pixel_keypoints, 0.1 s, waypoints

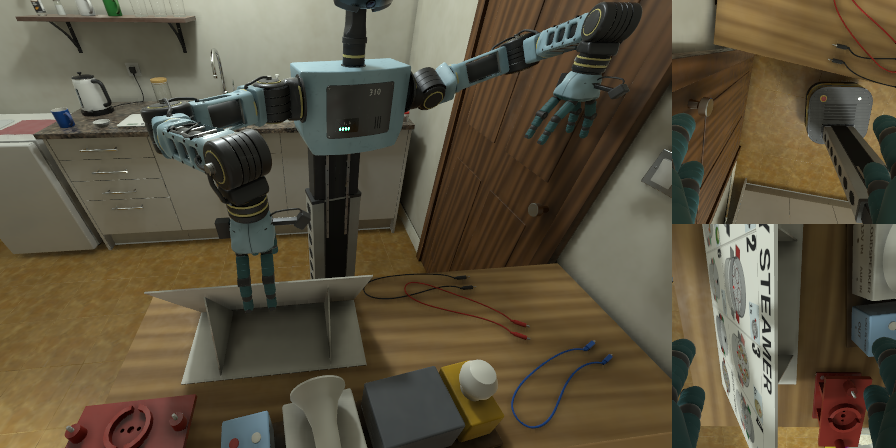R -131 88 535, 0 79 61, 14 61 -78, 112, tips 19 -66 131, 19 66 131, -19 66 131, -19 -66 131. L 533 -219 722, -2 79 61, -94 19 -27, 112, tips 19 66 131, 19 -66 131, -19 -66 131, -19 66 131. Base. Camera 697, 2 -79 -61

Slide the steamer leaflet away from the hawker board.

R414492504427536503421617502i500500500m500500500 L744283500 B500500500
